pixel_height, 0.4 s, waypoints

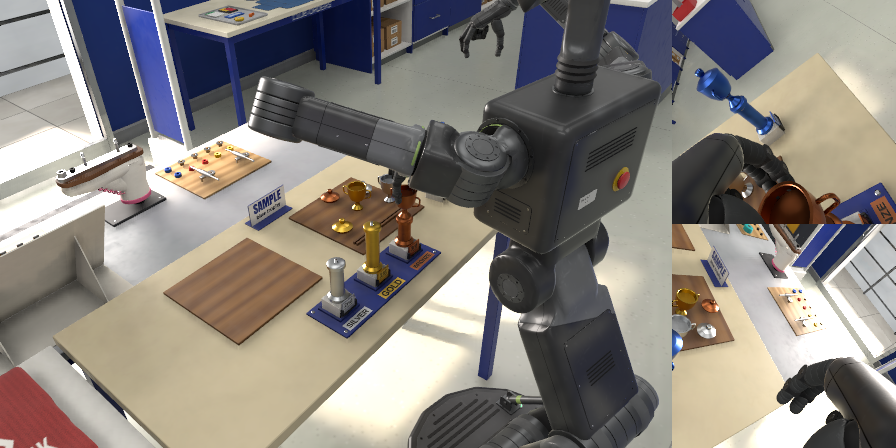R 381 551 1589, 0 100 1, -99 0 14, 69, tips 15 5 124, 23 89 126, 7 88 126, -10 40 66, -21 39 60. L 126 737 1164, 0 100 0, -59 0 -80, 46, tips 15 -15 124, 24 -77 125, 6 -77 125, -10 -40 62, -21 -39 56. Base. Camera 926, -3 58 82, 100 6 0

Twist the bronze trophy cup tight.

R481051376500500500501t500500500i500500500m500500500r500500500l500500500 L404192189500547501485t501478496i499512498m500512497r500500496l500499497 B500500500
